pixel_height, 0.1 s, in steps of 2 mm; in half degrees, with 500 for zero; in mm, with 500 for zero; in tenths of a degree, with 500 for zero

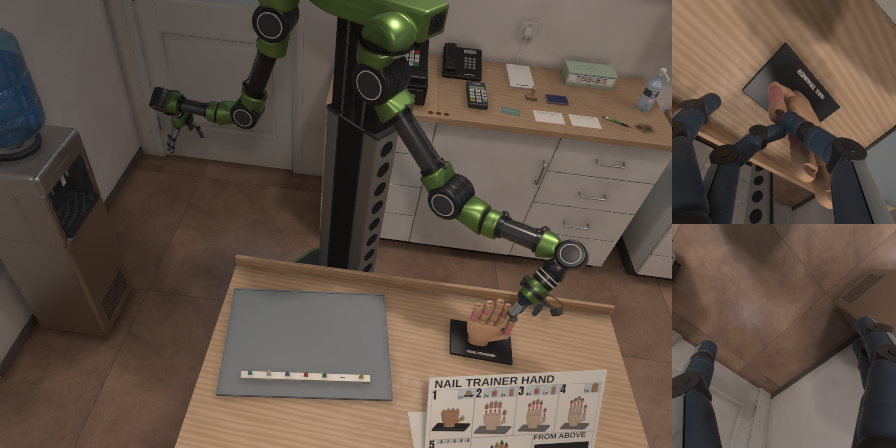R -529 1318 1739, 0 100 0, -72 0 -69, 126, tips 0 -75 146, 12 74 147, -12 74 147. L 565 1162 823, -10 99 -1, -85 -9 -52, 23, tips 0 6 144, 12 -66 147, -12 -3 143. Base. Camera 2182, 4 71 70, 100 -6 0

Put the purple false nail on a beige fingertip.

R185141432500500500500 L517317509498500512485t500497499i500500500m500505497 B500500500
